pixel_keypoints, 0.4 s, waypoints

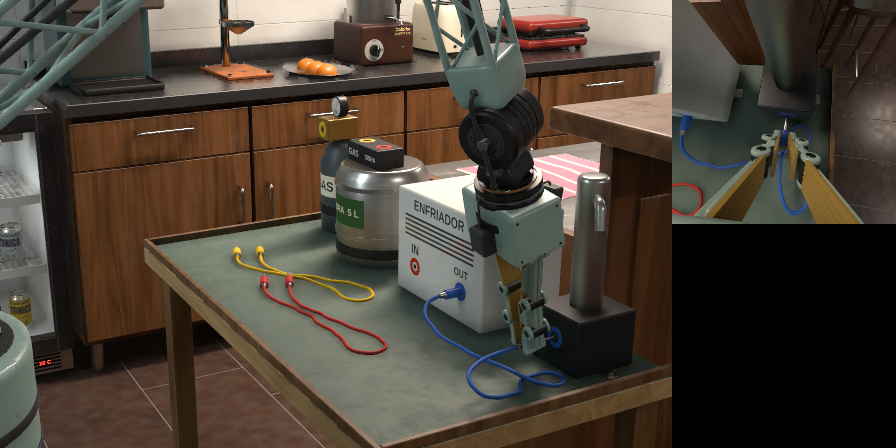R 276 157 1446, 20 83 52, 45 39 -80, 14. Camera 651, -1 -95 -30

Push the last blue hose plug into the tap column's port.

R692557507697650503705660511
